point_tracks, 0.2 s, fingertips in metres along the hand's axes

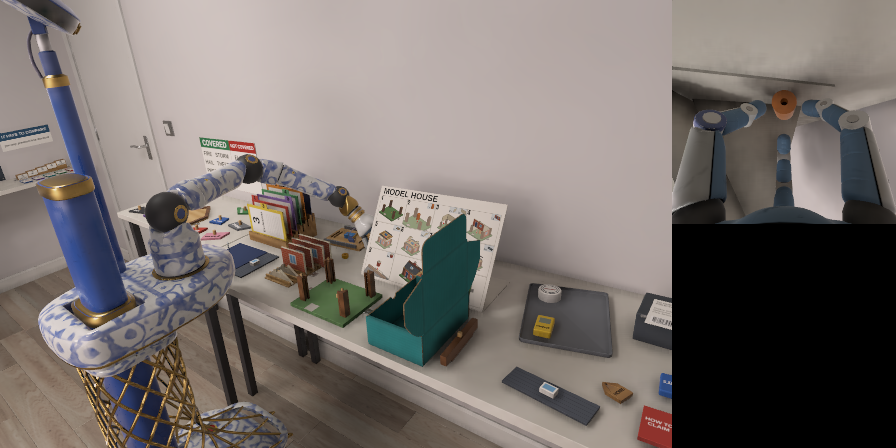R 184 85 1596, 69 72 -9, 69 -62 38, 48, tips 0 -32 147, 28 16 147, -28 16 147. Base. Camera 1548, -10 -92 -38
0: (364.2, 222.6, 1.606)
1: (382.0, 254.0, 1.583)
2: (394.8, 241.5, 1.608)
3 thumb: (0.000, -0.032, 0.147)
4 index: (0.028, 0.016, 0.147)
5 middle: (-0.028, 0.016, 0.147)
base: (0.000, 0.000, 0.000)

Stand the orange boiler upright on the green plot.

0: (366.9, 225.6, 1.605)
1: (384.8, 257.1, 1.582)
2: (397.5, 244.5, 1.607)
